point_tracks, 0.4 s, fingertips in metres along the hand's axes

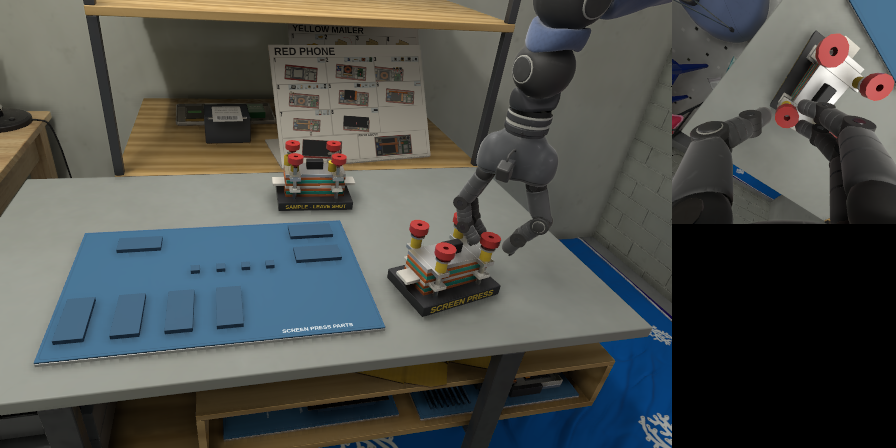R 253 19 776, -7 85 53, -81 -36 46, 32, tips 0 -28 177, 15 27 178, -15 27 179. Base. Camera 522, 7 -85 -52
0: (513.3, 166.5, 0.713)
1: (509.2, 240.8, 0.763)
2: (477.8, 228.7, 0.788)
3 thumb: (0.000, -0.028, 0.177)
4 index: (0.015, 0.027, 0.178)
5 middle: (-0.015, 0.027, 0.179)
base: (0.000, 0.000, 0.000)

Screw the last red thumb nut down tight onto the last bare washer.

0: (513.4, 165.7, 0.714)
1: (509.3, 233.7, 0.781)
2: (476.8, 233.8, 0.773)
3 thumb: (0.000, -0.029, 0.177)
4 index: (0.015, 0.028, 0.178)
5 middle: (-0.015, 0.028, 0.178)
